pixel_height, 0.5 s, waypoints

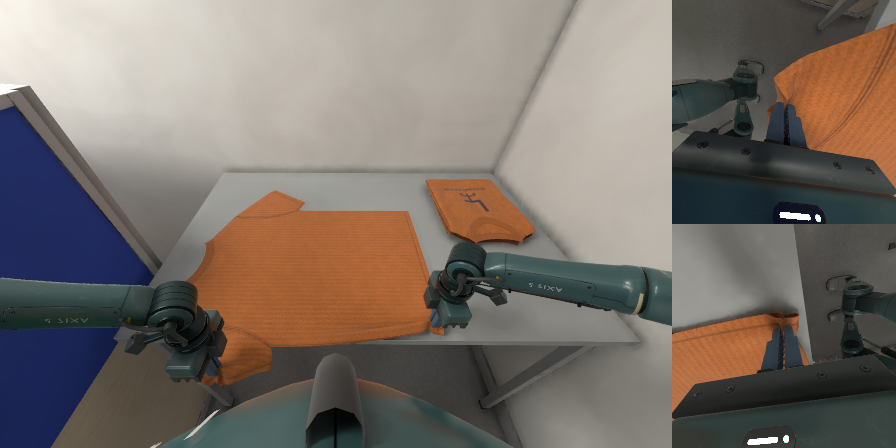R 236 561 281, 0 100 -1, -1 -1 -100, 4. L -251 557 178, -1 100 -9, 0 9 100, 3. Base. Head 0 42. Camera 590, 0 67 74, 100 0 0

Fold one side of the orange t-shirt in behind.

R440338029495500500497 L205389032475500500497 B500500500
